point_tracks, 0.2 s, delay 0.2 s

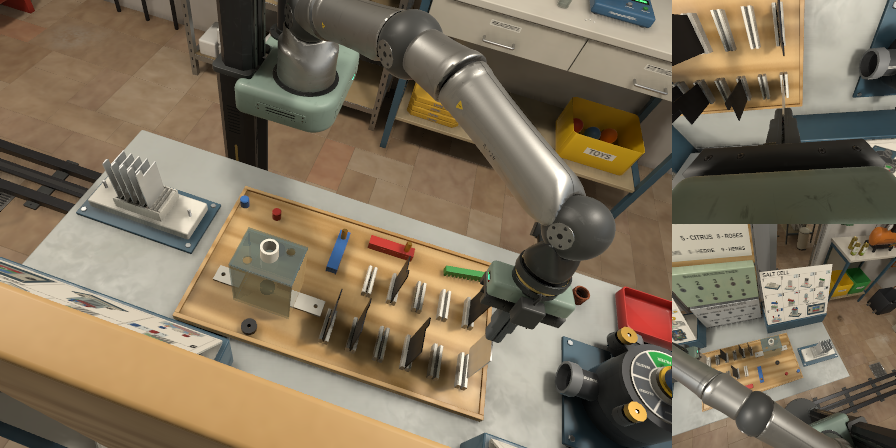R 244 165 664, -19 72 67, 95 30 -6, 1. Base. Camera 757, 13 -57 -81
0: (533.1, 281.7, 0.583)
1: (487.8, 328.7, 0.664)
2: (501.3, 333.1, 0.663)
base: (0.000, 0.000, 0.000)

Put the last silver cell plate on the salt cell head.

0: (536.1, 231.4, 0.533)
1: (484.8, 287.5, 0.615)
2: (498.5, 293.7, 0.612)
